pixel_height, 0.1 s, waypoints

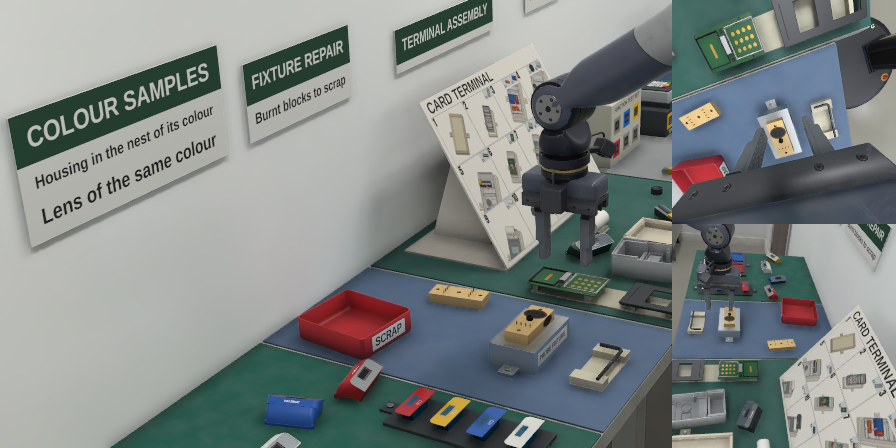R 281 657 1466, 1 100 -1, 81 -1 -58, 52. Base. Camera 792, -3 37 93, 100 7 0

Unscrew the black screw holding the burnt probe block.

R550260130500524501500 B500500500
